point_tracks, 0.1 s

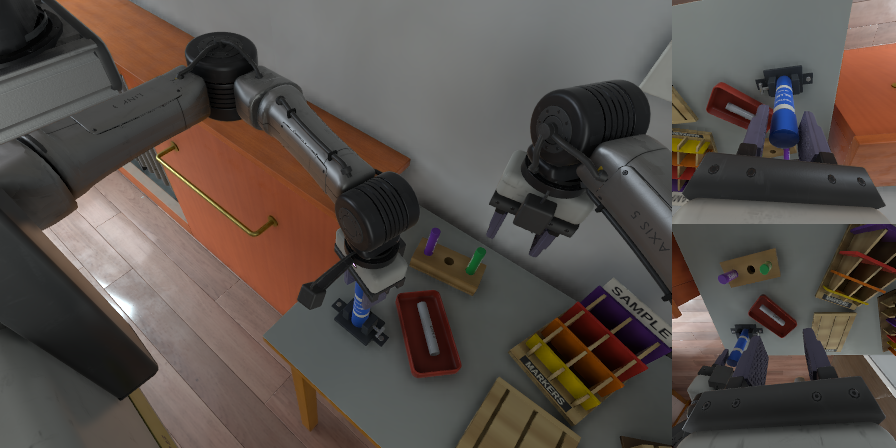R 236 10 516, -2 61 79, 86 41 -30, 45. L 43 92 590, -2 61 79, -52 -68 52, 37. Base. Camera 650, 2 -61 -79
0: (559.5, 163.2, 0.422)
1: (492.1, 220.6, 0.526)
2: (542.0, 241.6, 0.506)
10: (371.4, 237.5, 0.495)
11: (353.8, 270.3, 0.605)
12: (375.1, 299.7, 0.575)
base: (0.000, 0.000, 0.000)

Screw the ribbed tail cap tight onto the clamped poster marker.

0: (558.8, 164.4, 0.423)
1: (491.8, 221.5, 0.528)
2: (541.6, 242.5, 0.508)
10: (371.7, 238.4, 0.497)
11: (347.7, 276.1, 0.601)
12: (381.2, 294.2, 0.584)
